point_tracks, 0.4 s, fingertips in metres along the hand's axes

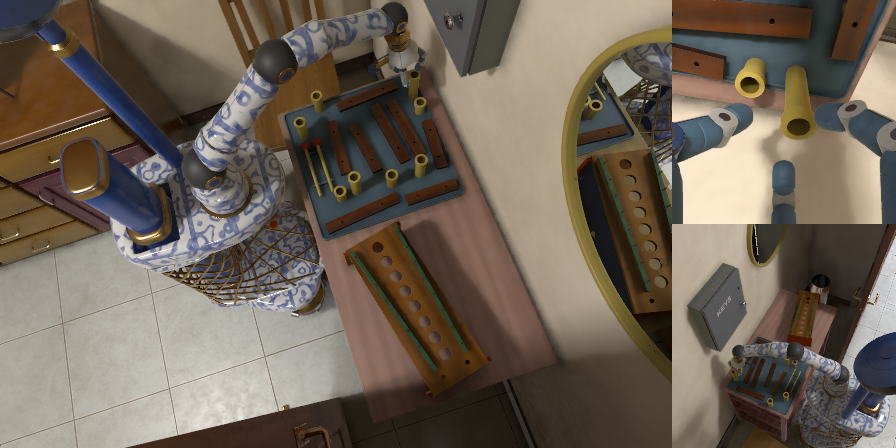R 208 -440 1422, 28 24 93, 3 -97 24, 49, tips 0 -33 146, 28 16 146, -28 16 146. Base. Camera 1400, -11 -31 -94
0: (400.2, 48.4, 1.310)
1: (406.6, 82.7, 1.414)
2: (406.4, 61.4, 1.430)
3 thumb: (0.000, -0.033, 0.146)
4 index: (0.028, 0.016, 0.146)
5 middle: (-0.028, 0.016, 0.146)
base: (0.000, 0.000, 0.000)

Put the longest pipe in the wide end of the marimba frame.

0: (403.4, 45.3, 1.349)
1: (410.0, 78.6, 1.453)
2: (410.0, 57.8, 1.469)
4 index: (0.028, 0.017, 0.147)
5 middle: (-0.028, 0.016, 0.147)
